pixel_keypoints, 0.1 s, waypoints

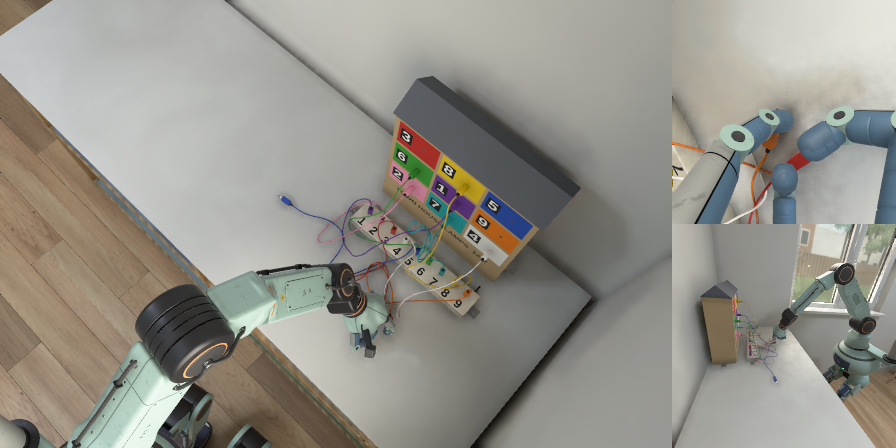R 106 227 1281, 47 47 75, -83 -6 56, 10, tips 0 0 147, 17 10 108, -16 10 108. Base. Camera 1284, 1 -38 -92

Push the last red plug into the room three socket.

R517599501549633499534629502t500500500i500500500m500499500 B500499500
